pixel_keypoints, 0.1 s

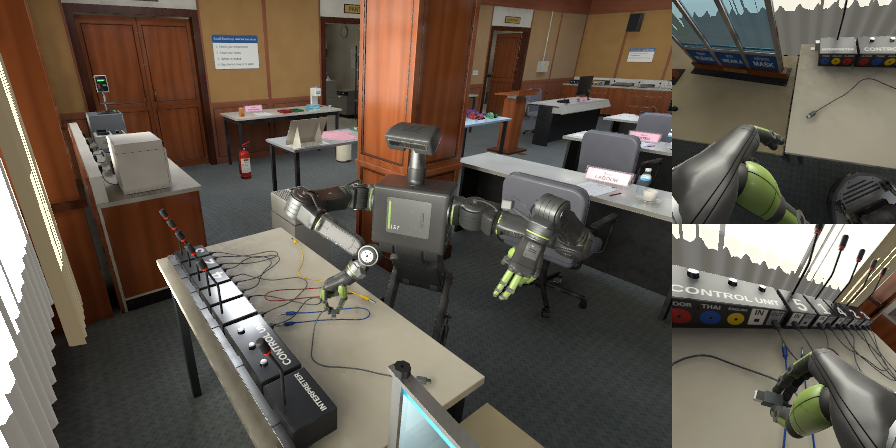R -10 279 1268, -6 97 24, -99 -9 13, 9, tips 15 33 124, 23 57 126, 7 56 125, -10 43 56, -22 42 51. L 454 146 1061, -18 62 76, 39 -67 63, 96, tips 15 12 123, 23 -106 124, 6 -106 125, -10 -40 66, -21 -39 60. Base. Camera 1642, 0 -91 -40

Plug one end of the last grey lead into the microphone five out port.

R487568519486618520482616523t502518494i499491497m499492496r500500500l501500500 L688541500t500500500i499500500m500500500r500500500l500500500 B500500500
